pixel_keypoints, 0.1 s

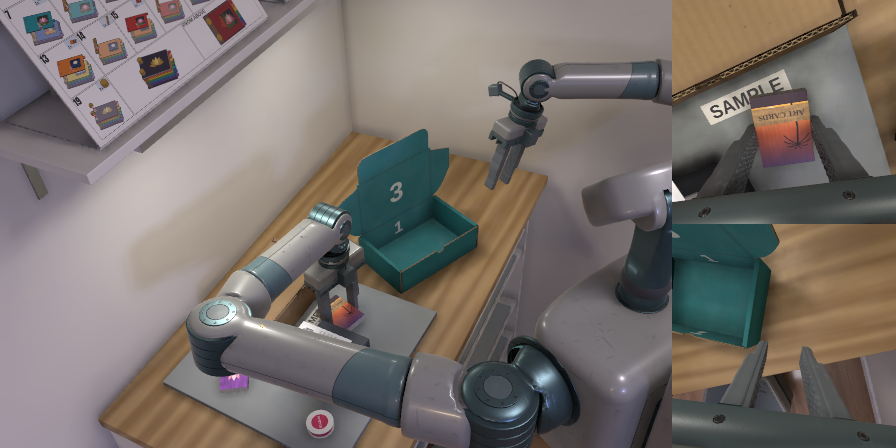R 373 -101 1609, -17 75 64, 79 -29 54, 41. L 10 193 1509, 9 75 66, 72 -51 48, 63. Base. Camera 1161, -9 -75 -66

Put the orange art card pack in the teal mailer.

R677369500 L498556484515601484489632486 B500500500
